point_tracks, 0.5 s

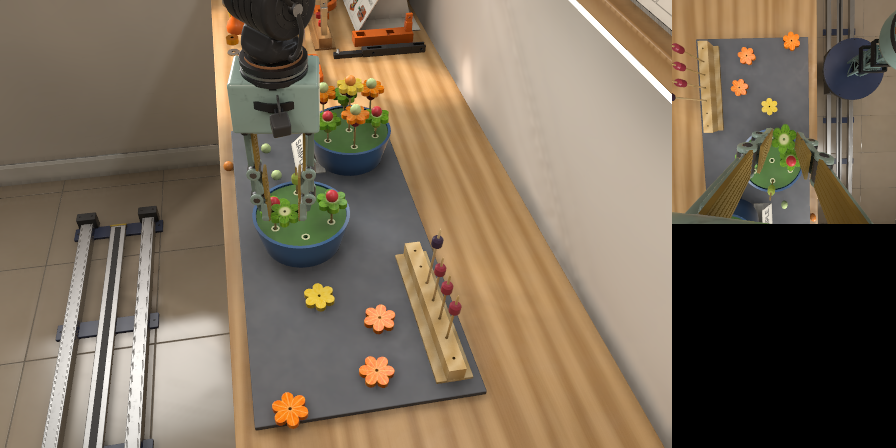R -83 -33 956, -1 72 70, -100 0 -1, 45. Camera 1648, 1 -70 -71
0: (278.7, 141.7, 0.872)
1: (303.4, 202.4, 0.956)
2: (263.0, 202.5, 0.956)

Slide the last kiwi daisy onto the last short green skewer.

0: (288.6, 82.5, 0.951)
1: (310.3, 141.3, 1.039)
2: (273.4, 144.5, 1.032)
